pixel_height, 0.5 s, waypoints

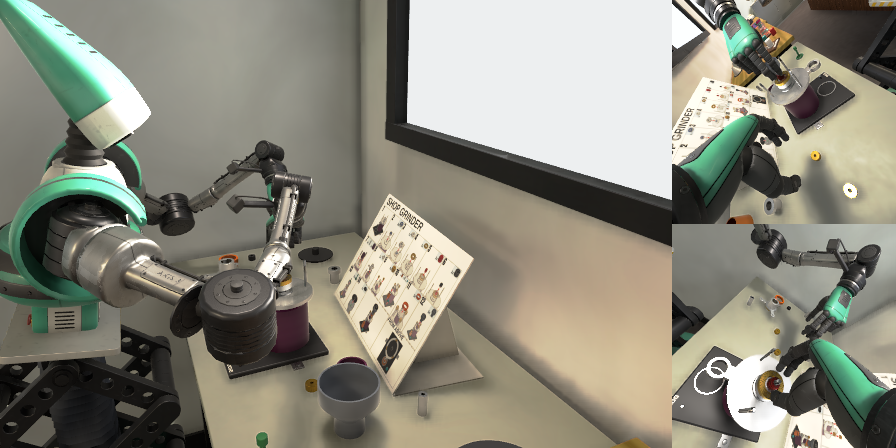R -130 456 996, 0 100 0, -28 0 96, 28, tips 15 25 125, 24 68 126, 6 68 126, -10 40 60, -22 40 54. L -152 482 1214, 0 100 -1, -37 1 93, 55, tips 15 -12 124, 24 -82 126, 6 -81 125, -10 -40 66, -22 -39 60. Base. Camera 651, -1 35 94, 100 2 0

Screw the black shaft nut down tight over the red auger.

R278249225500499500501t500500500i499501500m500501500r500500505l501499506 L279236168500500500501t500500500i500500500m500500500r500500500l500500500 B500500500
